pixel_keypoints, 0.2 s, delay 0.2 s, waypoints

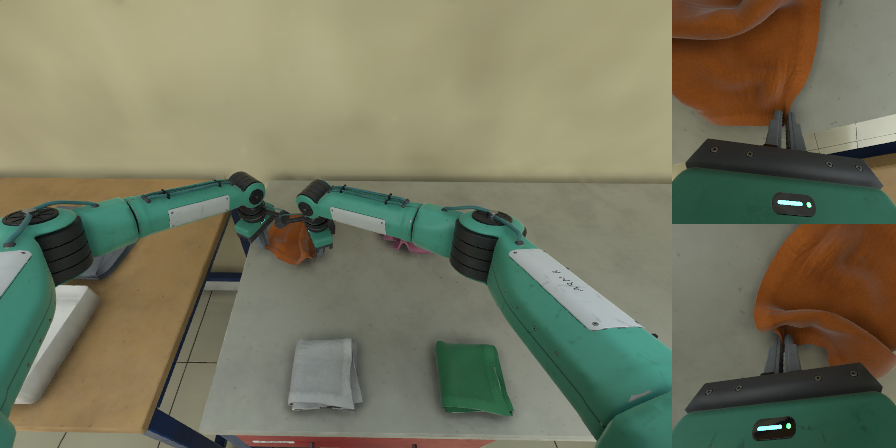R -50 78 855, -1 65 76, -35 -71 61, 4. L -211 55 875, 3 66 75, -49 66 -57, 7. Base. Head 0 46. Camera 1483, 0 -70 -72

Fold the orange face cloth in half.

R481498501483542503481536497 L418485500423534497431520503 B499500500
